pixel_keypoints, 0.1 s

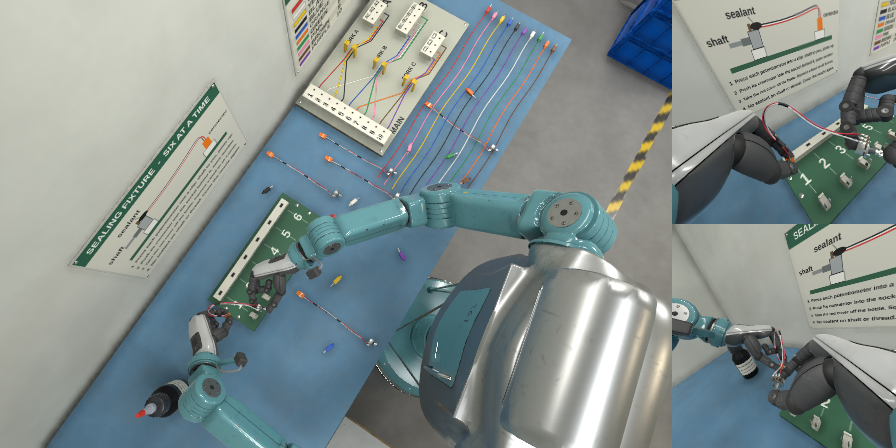R -167 185 960, -22 93 31, -97 -25 7, 8, tips 15 31 124, 15 62 125, 7 45 62. L -261 217 993, 30 -16 94, 71 70 -11, 0, tips 15 -37 124, 18 -54 126, 7 -45 63. Base. Camera 1139, 0 -20 -98

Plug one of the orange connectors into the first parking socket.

R436561528424628528416623528t501513496i502487496m500500500 L353671498386639498380631498t502485495i501516494m500500500 B500500500
